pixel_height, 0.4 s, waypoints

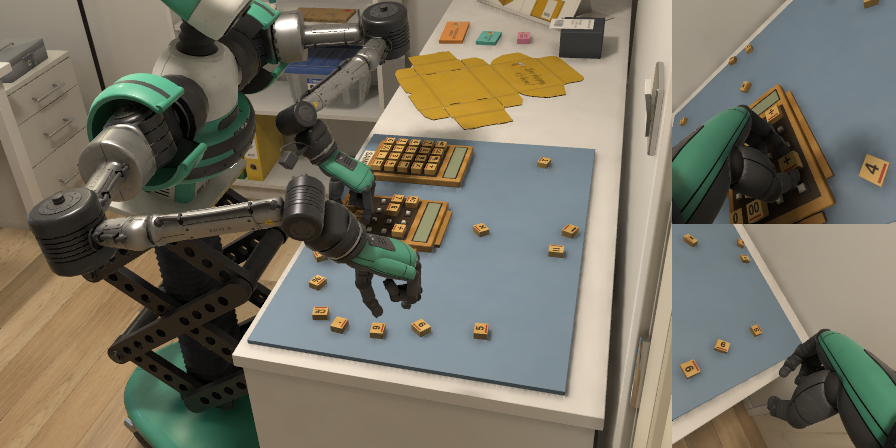R 15 692 848, 1 100 0, 97 -1 26, 15, tips 14 26 125, 15 68 125, 7 44 74, -10 40 66, -21 39 59. L -37 797 1232, -3 100 2, -95 -4 29, 8, tips 15 -30 124, 15 -62 126, 6 -45 63, -10 -43 56, -22 -42 51. Base. Camera 844, -5 55 84, 100 9 0

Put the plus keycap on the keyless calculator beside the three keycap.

R390303152500500500501t500501500i500501500m500500500r500501498l500500500 L354219046500500500505t500504500i500496500m500500501r500500500l501501501 B500500500
